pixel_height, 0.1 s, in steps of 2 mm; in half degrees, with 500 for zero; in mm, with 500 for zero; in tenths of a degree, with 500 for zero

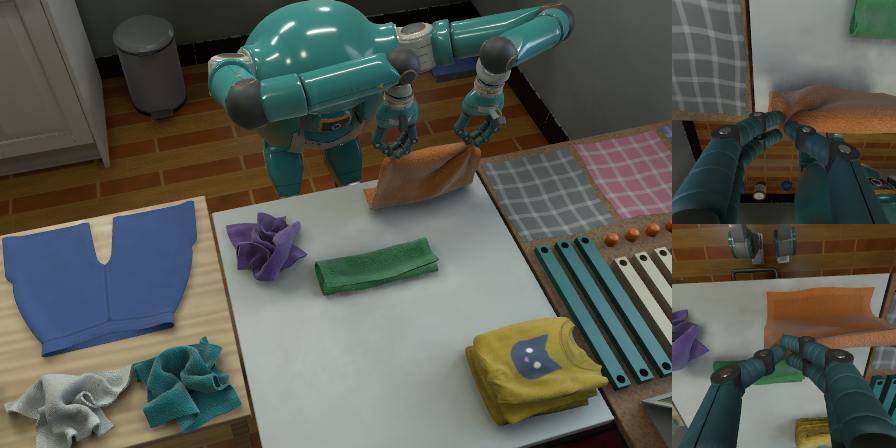R 149 1016 992, 2 100 1, 96 -2 28, 0, tips 0 -6 144, 12 4 144, -12 9 146. L 335 1027 1045, -3 100 0, -96 -3 -27, 0, tips 0 8 143, 12 -8 145, -12 -8 146. Base. Camera 1993, 2 79 61, 100 -2 0

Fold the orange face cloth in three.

R394160481500500498500t500502499i500501500m500496498 L473147476499500501500t500490495i500508496m500509496
